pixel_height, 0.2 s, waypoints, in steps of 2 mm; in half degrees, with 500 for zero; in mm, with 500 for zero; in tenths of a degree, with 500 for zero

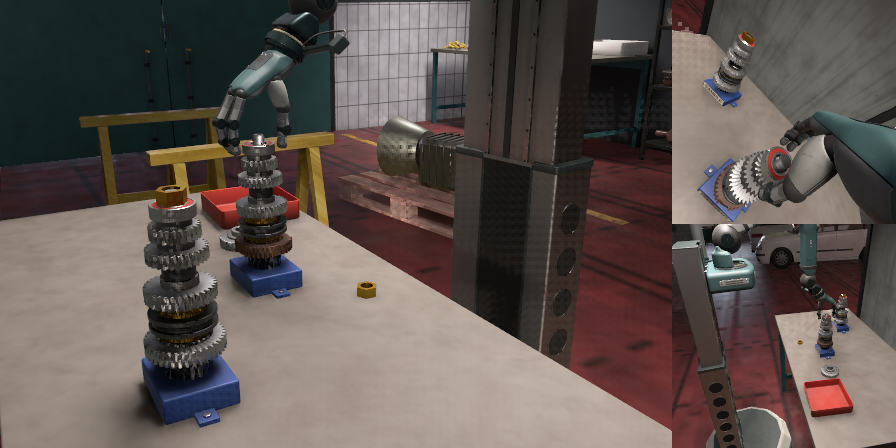R -121 191 981, 0 100 0, -83 0 -55, 64, tips 15 7 124, 21 87 125, 4 87 125. Base. Camera 1201, 0 31 95, 100 2 0

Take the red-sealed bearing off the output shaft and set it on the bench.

R257142505500500500490t500505500i500495500m500495500 B500500500
